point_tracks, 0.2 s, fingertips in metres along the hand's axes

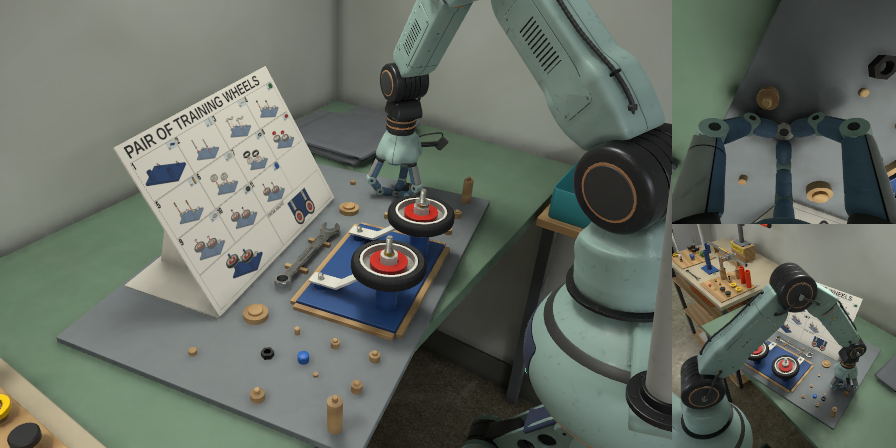R 129 -62 1292, -1 84 54, -37 50 -79, 18, tips 0 -16 132, 15 8 132, -15 8 132. Base. Camera 644, 0 -85 -53
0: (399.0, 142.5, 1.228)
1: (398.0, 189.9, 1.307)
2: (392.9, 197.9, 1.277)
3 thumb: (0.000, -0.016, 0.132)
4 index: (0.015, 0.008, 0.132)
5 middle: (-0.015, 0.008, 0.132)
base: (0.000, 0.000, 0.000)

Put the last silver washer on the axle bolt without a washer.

0: (399.0, 142.9, 1.228)
1: (397.0, 191.8, 1.301)
2: (393.9, 196.7, 1.284)
3 thumb: (0.000, -0.013, 0.130)
4 index: (0.010, 0.006, 0.129)
5 middle: (-0.011, 0.006, 0.130)
